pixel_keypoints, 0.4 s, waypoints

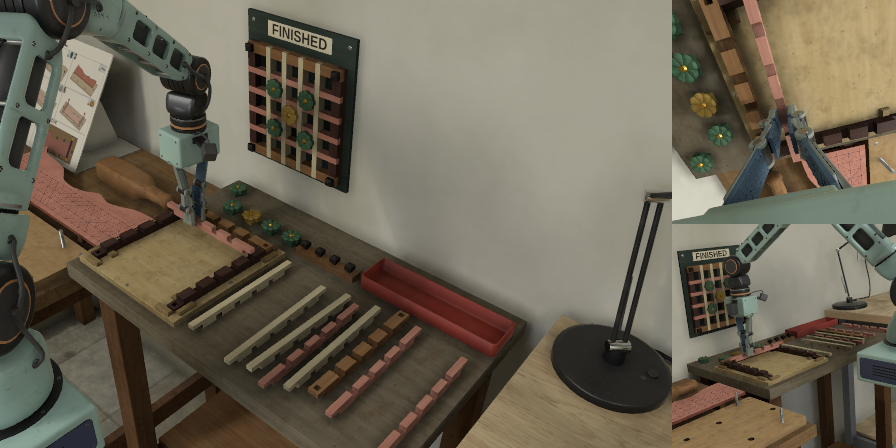R -277 -22 1230, -7 84 53, -63 38 -68, 11. Base. Camera 725, 5 -84 -55

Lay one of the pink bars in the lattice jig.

R355405504363483502353490505 B500500500
